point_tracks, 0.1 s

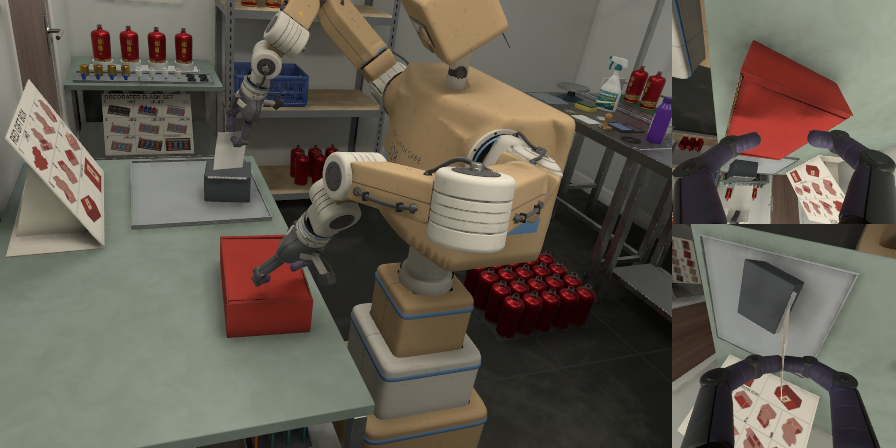R -252 -201 1356, -44 66 61, 40 75 -53, 0, tips 0 -8 129, 0 4 130. L -105 93 1019, -44 53 73, -73 26 -63, 48, tips 0 33 130, 0 -32 131. Base. Camera 685, 10 -88 -47
0: (248.0, 100.8, 1.283)
1: (229.8, 137.4, 1.362)
2: (232.3, 142.9, 1.351)
3: (0.000, -0.008, 0.129)
4: (0.000, 0.004, 0.130)
10: (303.7, 240.8, 0.932)
11: (262.2, 279.9, 0.998)
12: (292.1, 268.1, 1.041)
13: (0.000, 0.033, 0.130)
14: (0.000, -0.032, 0.131)
base: (0.000, 0.000, 0.000)

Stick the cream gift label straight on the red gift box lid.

0: (254.2, 108.8, 1.247)
1: (231.7, 147.2, 1.316)
2: (235.8, 152.8, 1.307)
3: (0.000, 0.005, 0.120)
4: (0.000, -0.018, 0.113)
10: (303.8, 240.8, 0.932)
11: (262.2, 280.0, 0.998)
12: (292.2, 268.1, 1.041)
